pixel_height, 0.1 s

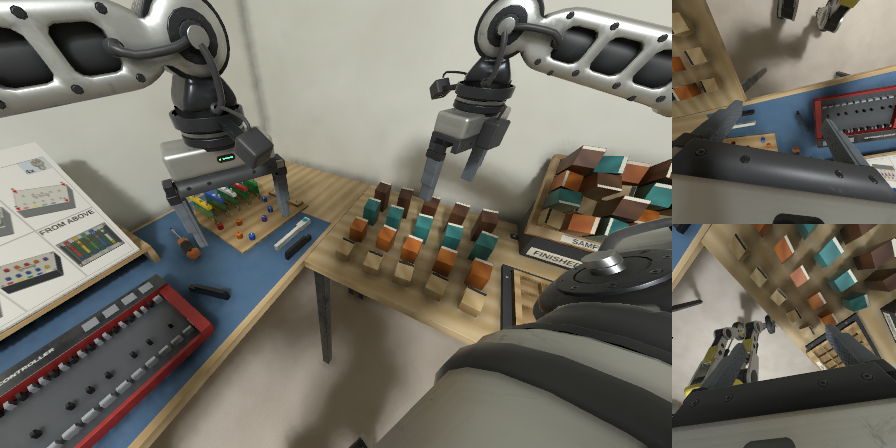R 201 203 351, 0 100 0, 84 0 55, 110. L -134 211 254, 0 100 0, -84 0 -55, 110. Base. Head -33 40. Camera 506, 0 65 76, 100 0 0

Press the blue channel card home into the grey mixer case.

R448182303500500500500 L245220295500500500500 B532498438
